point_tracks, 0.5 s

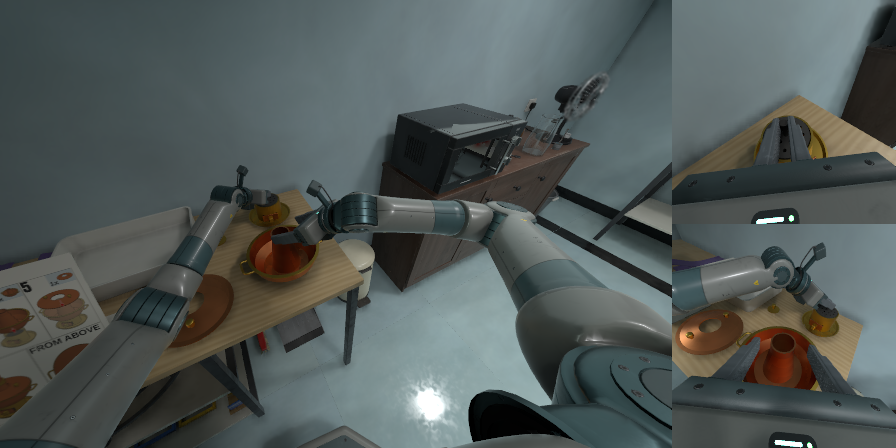R -134 15 647, -69 14 71, 53 -55 64, 88. L -282 -121 910, 12 -19 98, 99 8 -10, 15. Base. Camera 616, 0 -76 -66
0: (314.4, 221.9, 0.562)
1: (274.0, 239.6, 0.612)
2: (299.6, 217.9, 0.681)
10: (249.5, 194.6, 0.793)
11: (268.2, 192.9, 0.909)
12: (259.8, 192.3, 0.912)
base: (0.000, 0.000, 0.000)

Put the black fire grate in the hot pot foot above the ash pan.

0: (314.4, 221.9, 0.562)
1: (274.1, 239.6, 0.612)
2: (299.7, 217.8, 0.681)
10: (251.2, 199.9, 0.808)
11: (267.6, 197.4, 0.924)
12: (262.9, 197.1, 0.926)
